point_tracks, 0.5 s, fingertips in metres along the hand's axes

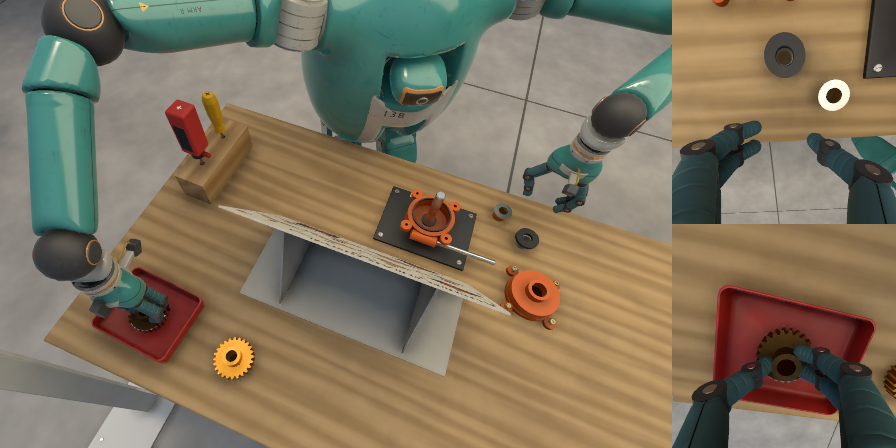R -355 157 691, -2 51 86, 99 15 -6, 23, tips 0 -20 145, 12 19 146, -12 22 146. L 451 -58 811, -2 50 87, -88 -42 22, 49, tips 0 34 145, 12 -32 147, -12 -33 146. Base. Camera 727, 3 -50 -87
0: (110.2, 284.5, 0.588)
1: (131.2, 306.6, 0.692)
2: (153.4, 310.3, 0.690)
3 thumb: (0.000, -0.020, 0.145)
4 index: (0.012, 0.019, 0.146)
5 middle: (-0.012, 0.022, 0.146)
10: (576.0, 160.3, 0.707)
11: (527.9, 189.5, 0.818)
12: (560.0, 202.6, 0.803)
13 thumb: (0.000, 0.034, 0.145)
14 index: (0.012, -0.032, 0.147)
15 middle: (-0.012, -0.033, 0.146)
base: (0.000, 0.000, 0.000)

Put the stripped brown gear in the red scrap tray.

0: (105.9, 280.6, 0.571)
1: (122.4, 303.0, 0.676)
2: (156.4, 308.4, 0.673)
3 thumb: (0.000, -0.031, 0.145)
4 index: (0.012, 0.031, 0.146)
5 middle: (-0.012, 0.031, 0.146)
10: (576.0, 160.4, 0.707)
11: (527.7, 189.5, 0.819)
12: (560.0, 202.7, 0.803)
